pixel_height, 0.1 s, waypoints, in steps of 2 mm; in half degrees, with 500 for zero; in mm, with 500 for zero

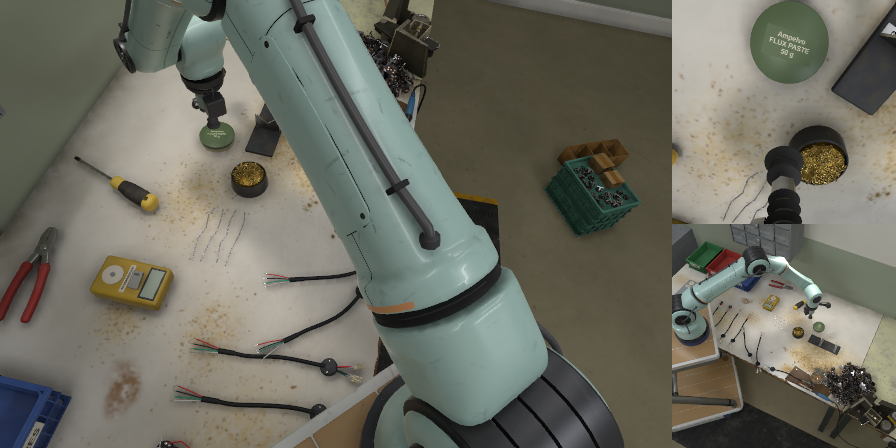R -177 623 588, 1 100 0, 84 0 55, 40. Camera 1511, 7 85 52, 100 -8 0

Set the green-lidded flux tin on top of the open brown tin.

R213114427500500500500
